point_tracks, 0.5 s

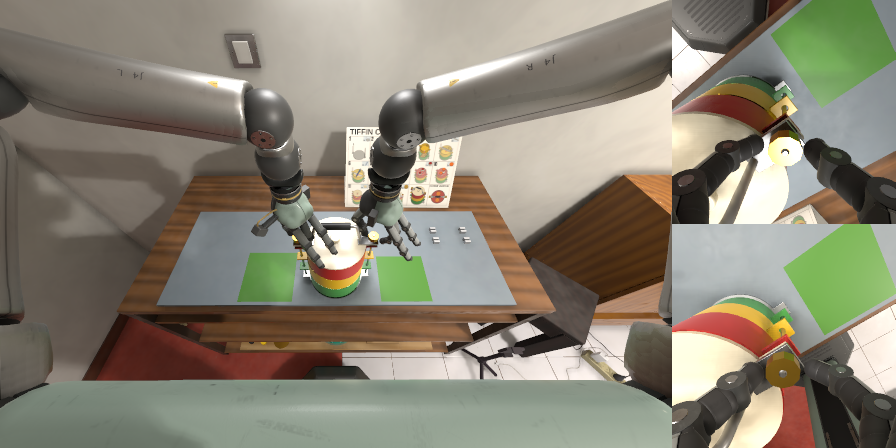R 96 28 570, 0 62 79, 88 38 -30, 31, tips 0 -25 145, 23 100 132, 0 24 147, -23 95 136. L -97 30 567, 0 61 79, -76 -52 40, 30, tips 0 25 145, 23 -103 129, 0 -23 147, -23 -101 130. Base. Head 0 52. Camera 698, 0 -61 -79
0: (380.9, 200.8, 0.476)
1: (363.9, 230.2, 0.578)
2: (382.8, 238.2, 0.562)
3: (0.000, -0.025, 0.145)
4: (0.023, 0.100, 0.132)
5: (0.000, 0.024, 0.147)
6: (-0.023, 0.095, 0.136)
10: (288.5, 202.3, 0.472)
11: (289.2, 229.9, 0.577)
12: (303.2, 240.8, 0.557)
13: (0.000, 0.025, 0.145)
14: (0.023, -0.103, 0.129)
15: (0.000, -0.023, 0.147)
16: (-0.023, -0.101, 0.130)
base: (0.000, 0.000, 0.000)
head: (-0.001, 0.907)

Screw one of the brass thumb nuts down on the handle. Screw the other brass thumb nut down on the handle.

0: (380.9, 200.5, 0.476)
1: (368.2, 231.4, 0.576)
2: (378.5, 236.6, 0.566)
3: (0.000, -0.019, 0.145)
4: (0.023, 0.102, 0.129)
5: (0.000, 0.016, 0.147)
6: (-0.023, 0.103, 0.129)
10: (288.8, 202.2, 0.473)
11: (292.7, 231.9, 0.574)
12: (299.9, 238.7, 0.562)
13: (0.000, 0.020, 0.145)
15: (0.000, -0.015, 0.146)
16: (-0.023, -0.103, 0.129)
head: (0.001, 0.907)
